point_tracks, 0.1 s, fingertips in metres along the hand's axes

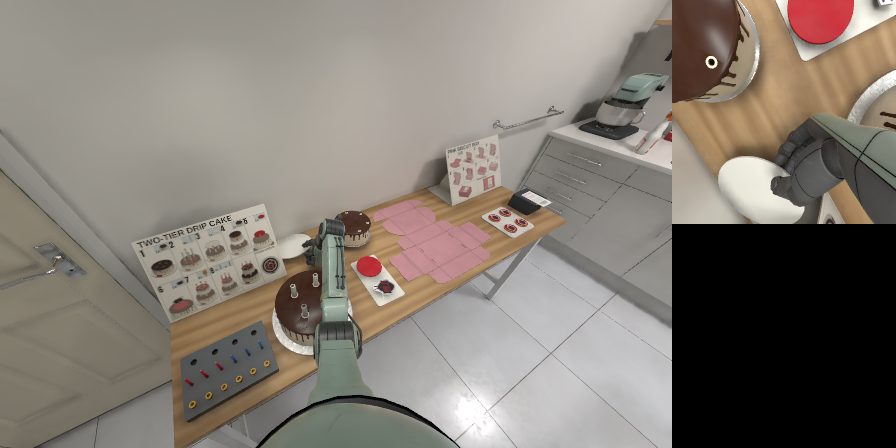R -119 106 1006, -71 -4 71, 36 84 40, 15, tips 19 38 149, 30 73 150, 8 71 149, -13 48 80. Base. Head 13 42. Camera 1591, 0 -74 -67
0: (325.9, 251.9, 0.921)
1: (304.6, 244.9, 0.999)
2: (308.1, 251.8, 1.013)
3 thumb: (0.019, 0.038, 0.149)
4 index: (0.030, 0.073, 0.150)
5 middle: (0.008, 0.071, 0.149)
6 ring: (-0.013, 0.048, 0.080)
base: (0.000, 0.000, 0.000)
head: (0.224, 0.734)

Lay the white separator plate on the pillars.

0: (326.7, 253.0, 0.923)
1: (304.6, 244.1, 0.995)
2: (307.7, 251.1, 1.012)
3 thumb: (0.020, 0.038, 0.149)
4 index: (0.031, 0.074, 0.150)
5 middle: (0.008, 0.073, 0.149)
base: (0.000, 0.000, -0.001)
head: (0.223, 0.734)
